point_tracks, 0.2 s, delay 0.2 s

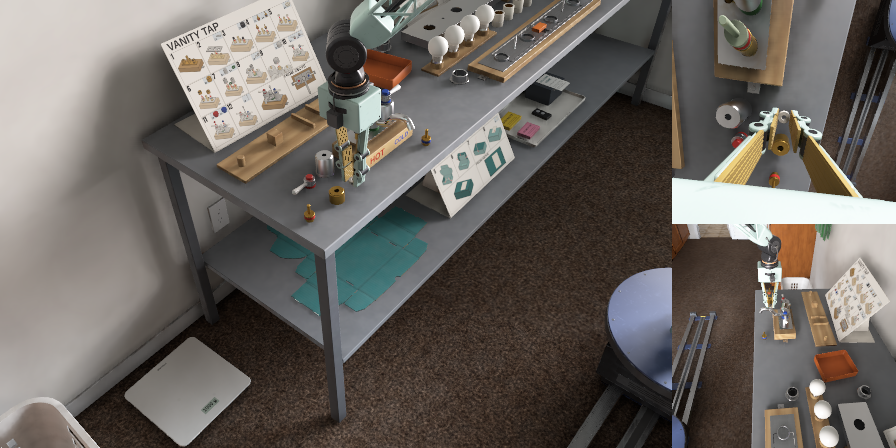R 41 -122 1582, 6 72 69, 75 42 -51, 23. Base. Camera 1842, -5 -72 -69
0: (350.0, 131.9, 1.500)
1: (345.3, 169.2, 1.593)
2: (358.8, 175.9, 1.571)
base: (0.000, 0.000, 0.000)

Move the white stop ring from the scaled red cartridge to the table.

0: (350.7, 136.6, 1.509)
1: (343.4, 172.0, 1.607)
2: (361.5, 181.4, 1.577)
